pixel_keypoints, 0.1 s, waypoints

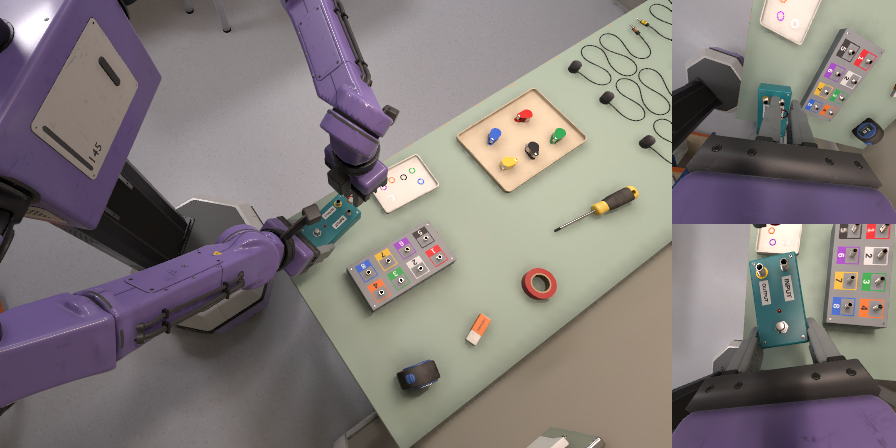R -42 28 766, 41 -9 91, 71 65 -26, 60. L 35 -53 719, 4 37 93, 67 68 -30, 15. Camera 820, -1 -36 -93

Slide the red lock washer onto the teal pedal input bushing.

R443534499465503497490538501 L519415527523472526511457522
